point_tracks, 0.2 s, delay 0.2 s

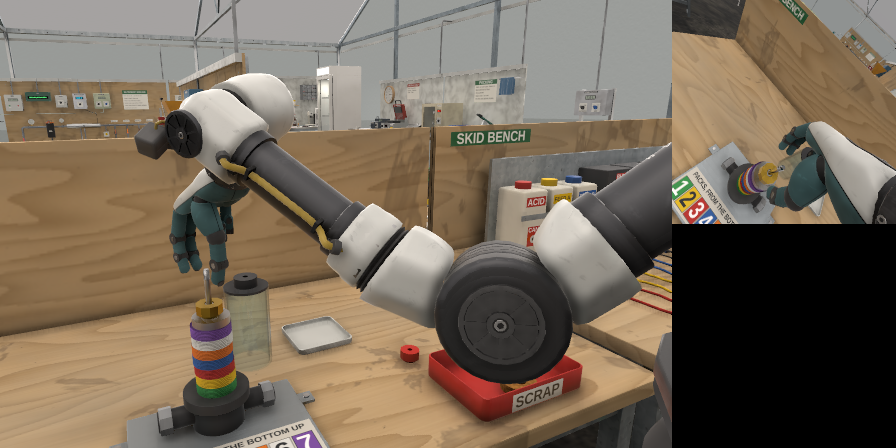R -171 57 593, 0 97 23, -69 -17 70, 54, tips 14 12 125, 24 82 125, 6 82 125, -10 40 66, -21 40 59. Base. Camera 413, -1 -97 -24
0: (195.6, 174.1, 0.565)
1: (216.9, 274.0, 0.567)
2: (188.8, 260.4, 0.619)
3: (0.014, 0.012, 0.125)
4: (0.024, 0.082, 0.125)
5: (0.006, 0.082, 0.125)
6: (-0.010, 0.040, 0.066)
7: (-0.021, 0.040, 0.059)
base: (0.000, 0.000, 0.000)

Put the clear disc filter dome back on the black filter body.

0: (206.7, 149.4, 0.602)
1: (226.9, 243.3, 0.603)
2: (199.4, 232.9, 0.656)
3: (0.015, 0.012, 0.125)
